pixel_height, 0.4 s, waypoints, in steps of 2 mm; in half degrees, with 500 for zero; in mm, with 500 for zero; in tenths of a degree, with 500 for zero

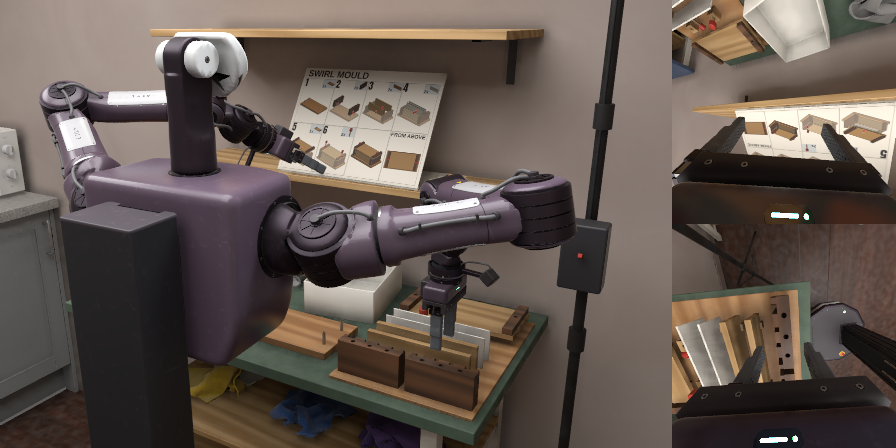R 205 584 1120, 0 100 0, -51 -1 -86, 56. L -71 319 1494, 69 52 50, -56 -4 82, 110. Base. Camera 1588, 0 30 95, 100 0 0

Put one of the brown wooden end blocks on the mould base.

R441351484501500500492 L284207583487548528500
